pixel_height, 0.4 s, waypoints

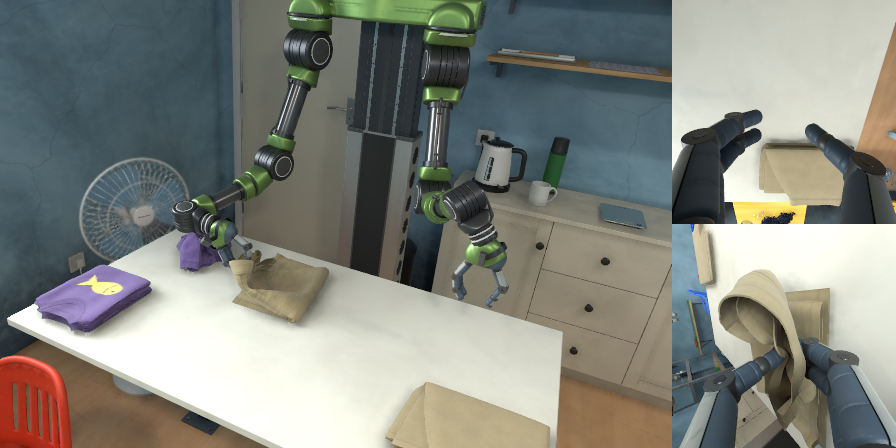R -206 715 1205, 64 67 -38, -66 73 17, 0, tips 0 -8 141, 12 8 145, -12 9 145. L 376 615 962, 0 100 0, 87 0 -50, 47, tips 0 32 146, 12 -32 147, -12 -32 147. Base. Camera 798, 3 42 91, 100 -7 0

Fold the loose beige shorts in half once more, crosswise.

R240276043495506488500t500517491i500485493m500483492 L475295183500500500499t500500500i500501500m500500500 B500500500
